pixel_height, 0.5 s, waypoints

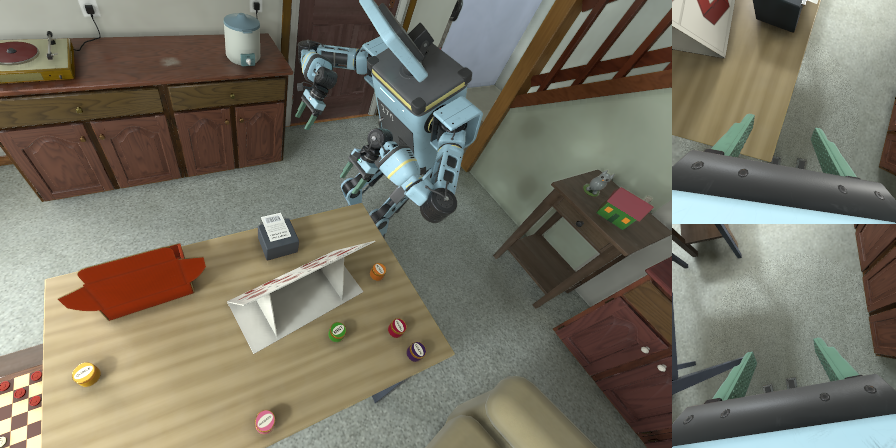R 9 916 1287, -36 91 -20, -50 0 87, 80. L 208 918 939, -35 91 -21, -50 1 87, 80. Base. Camera 1075, 13 78 62, 99 -17 0

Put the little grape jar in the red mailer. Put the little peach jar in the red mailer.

R302120158500500500500 L348182158500500500500 B495513509
